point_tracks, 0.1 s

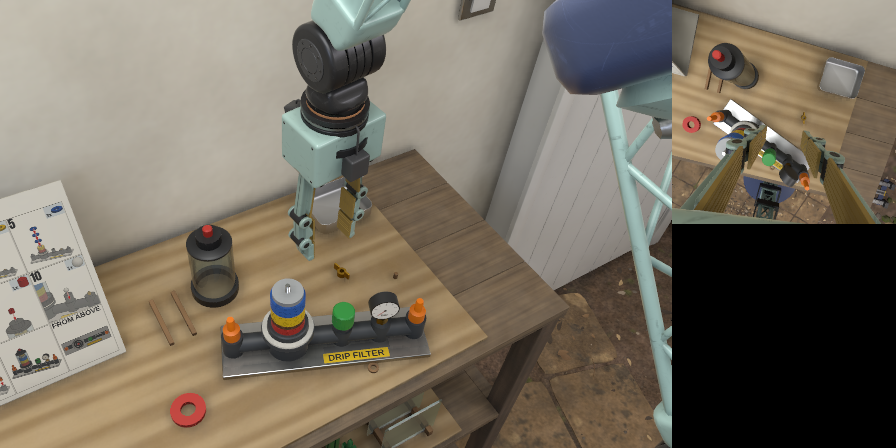R -15 14 1042, -6 66 75, 79 -43 44, 68. Base. Camera 1805, 5 -68 -73
0: (329.1, 177.8, 0.952)
1: (303.0, 244.1, 1.022)
2: (347.1, 219.8, 1.061)
base: (0.000, 0.000, 0.000)

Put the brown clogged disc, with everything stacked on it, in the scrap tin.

0: (309.5, 185.3, 0.899)
1: (282.8, 255.0, 0.969)
2: (331.6, 231.0, 1.006)
